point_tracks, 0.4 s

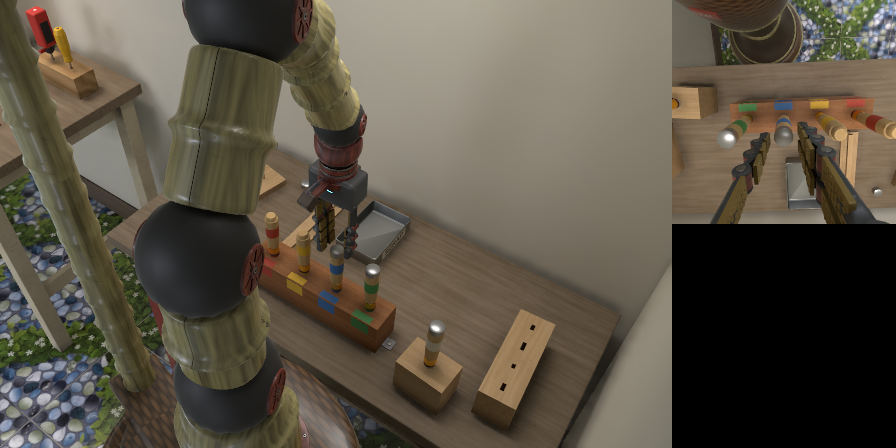R 2 35 1156, -1 70 72, -82 -42 40, 38. Camera 1871, 1 -70 -72
0: (336.8, 194.3, 1.070)
1: (349.1, 248.6, 1.144)
2: (323.5, 235.1, 1.167)

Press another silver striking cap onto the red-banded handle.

0: (329.8, 159.9, 1.093)
1: (342.5, 215.1, 1.167)
2: (317.3, 202.8, 1.190)
